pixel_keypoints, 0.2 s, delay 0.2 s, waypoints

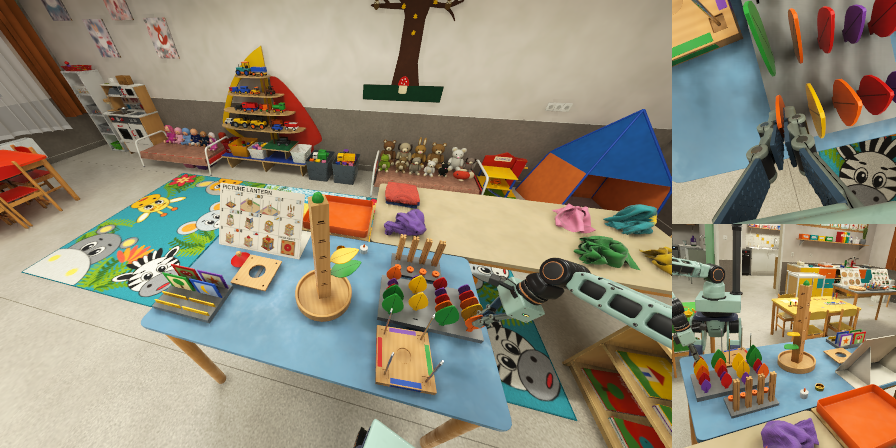R 457 309 716, -29 68 67, 24 -63 74, 3. Base. Camera 793, 0 -77 -64

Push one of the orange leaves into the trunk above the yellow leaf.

R673587464641620466640615457 B500501500
